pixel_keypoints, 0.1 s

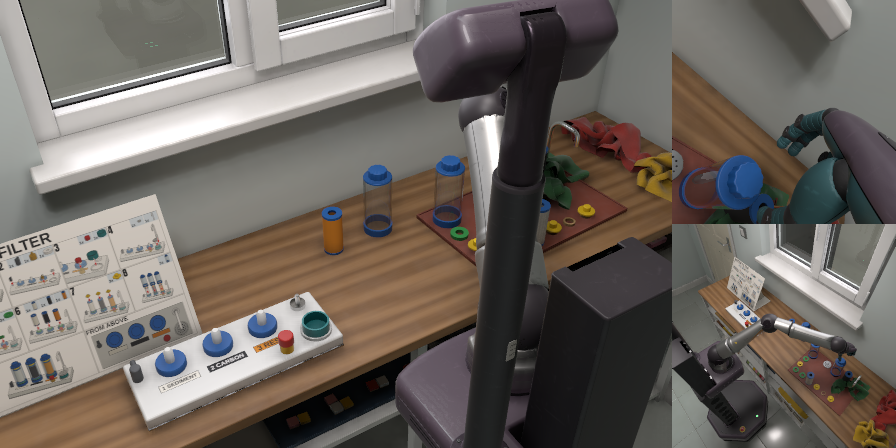R 424 -258 1681, 19 73 66, -48 -52 71, 62, tips 15 8 124, 24 85 125, 7 85 125, -10 40 66, -21 39 59. Base. Camera 1868, -4 -79 -61

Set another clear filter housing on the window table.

R677277506689353507668333504t500502500i500499500m500499500r500501500l500500501 B500500500
